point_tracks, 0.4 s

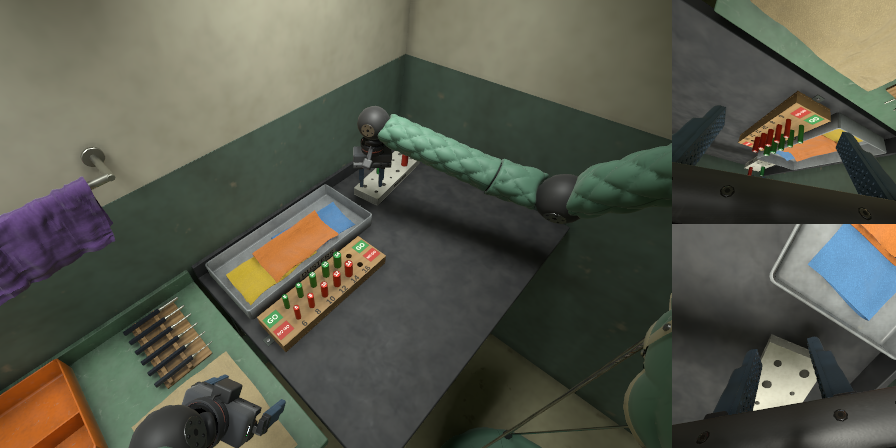R 110 -131 1110, 4 68 73, -100 2 4, 46. L -155 306 637, 25 16 95, -93 -25 29, 110. Base. Camera 854, -4 -68 -73
0: (371.4, 149.3, 1.022)
1: (380.6, 181.1, 1.108)
2: (359.4, 181.5, 1.111)
10: (209.8, 417.6, 0.522)
11: (219.0, 379.9, 0.655)
12: (281.0, 407.6, 0.618)
base: (0.000, 0.000, 0.000)

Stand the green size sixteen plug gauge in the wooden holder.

0: (378.0, 131.8, 1.094)
1: (386.1, 162.9, 1.181)
2: (366.1, 163.3, 1.183)
10: (209.7, 417.7, 0.522)
11: (219.0, 380.0, 0.655)
12: (280.9, 407.6, 0.618)
